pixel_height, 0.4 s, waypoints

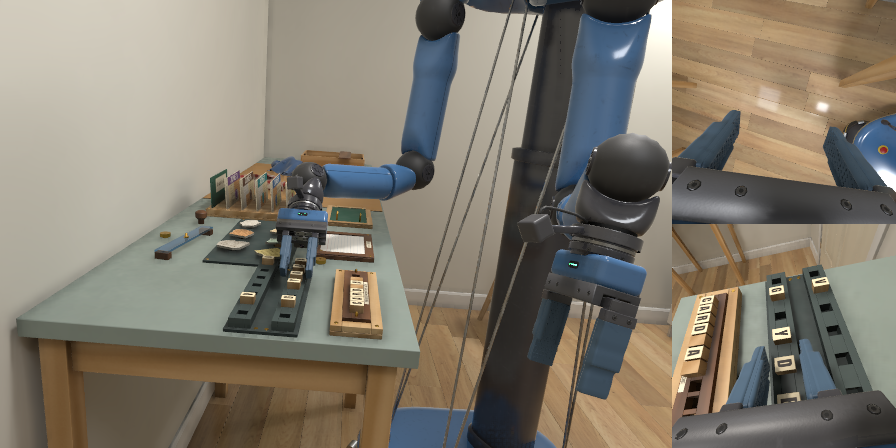R -51 303 839, -2 60 -80, -100 0 3, 36. L 267 263 473, -23 95 -23, -5 23 97, 94. Base. Camera 348, 2 25 97, 100 -7 0

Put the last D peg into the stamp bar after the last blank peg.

R296267045499500499464 L564366085 B500500500
